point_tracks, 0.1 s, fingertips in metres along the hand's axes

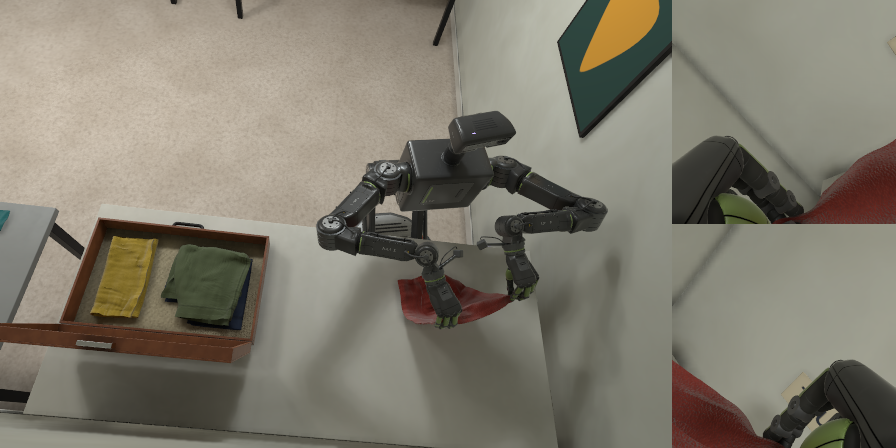R 333 292 1229, 7 79 61, 43 53 -73, 1, tips 15 35 124, 23 51 126, 9 51 127, -13 47 122, -27 49 109. L 555 223 1285, 7 78 62, -29 -58 76, 0, tips 16 -37 125, 22 -53 126, 4 -52 126, -13 -47 122, -27 -49 109. Base. Camera 1516, 10 -43 -90
0: (450.5, 293.0, 1.156)
1: (444.1, 318.1, 1.237)
2: (448.5, 323.0, 1.222)
3 thumb: (0.015, 0.035, 0.124)
4 index: (0.023, 0.051, 0.126)
5 middle: (0.009, 0.051, 0.127)
6 ring: (-0.013, 0.047, 0.122)
7 little: (-0.027, 0.049, 0.109)
10: (520.4, 266.9, 1.211)
11: (510.4, 292.1, 1.293)
12: (514.4, 296.7, 1.278)
13 thumb: (0.016, -0.037, 0.125)
14 index: (0.022, -0.053, 0.126)
15 middle: (0.004, -0.052, 0.126)
16 ring: (-0.013, -0.047, 0.122)
17 little: (-0.027, -0.049, 0.109)
base: (0.000, 0.000, 0.000)

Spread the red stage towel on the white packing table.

0: (452.9, 285.5, 1.132)
1: (447.3, 314.3, 1.205)
2: (451.4, 318.9, 1.189)
3 thumb: (0.020, 0.071, 0.107)
4 index: (0.018, 0.028, 0.115)
5 middle: (0.005, 0.039, 0.120)
6 ring: (-0.013, 0.048, 0.122)
10: (526.7, 263.3, 1.181)
11: (517.2, 291.8, 1.256)
12: (521.1, 296.2, 1.239)
13 thumb: (0.020, -0.074, 0.105)
14 index: (0.019, -0.030, 0.116)
15 middle: (0.005, -0.041, 0.120)
17 little: (-0.028, -0.049, 0.110)
